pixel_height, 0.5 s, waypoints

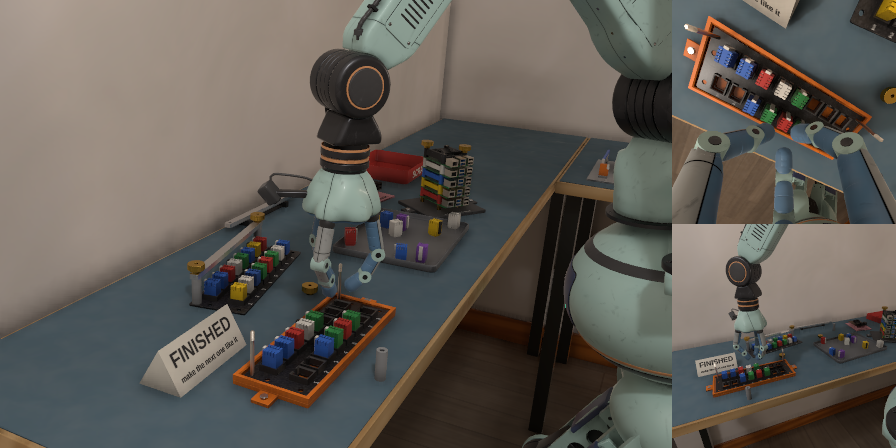R 18 371 821, -1 100 -1, 44 1 90, 20, tips 0 -19 146, 15 8 146, -15 9 145. Base. Camera 465, 2 34 94, 100 -5 0

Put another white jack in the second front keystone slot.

R371228096501501499508t500497500i503502501m496502501 B500500500
